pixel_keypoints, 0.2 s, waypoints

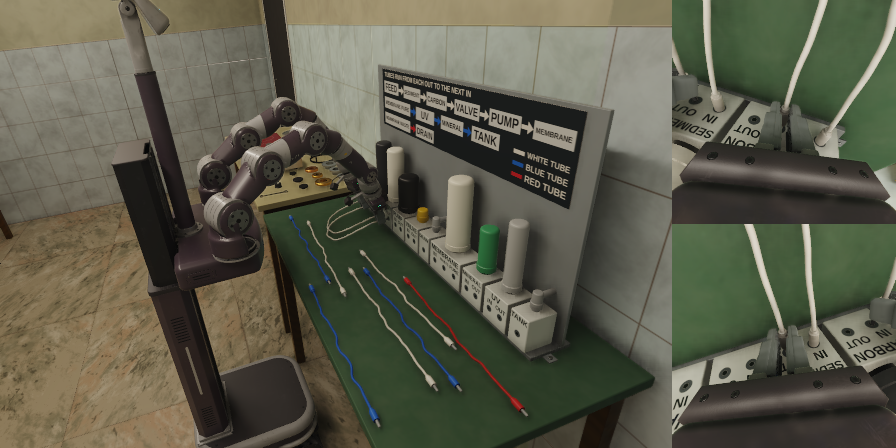R 163 -19 1543, 28 68 68, -35 -58 73, 13. L 115 -76 1663, 42 84 34, -31 -22 92, 13. Base. Camera 759, -9 -89 -46

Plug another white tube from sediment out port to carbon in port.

R538455501547492504544487498 L518429501529469498531470505 B500500500
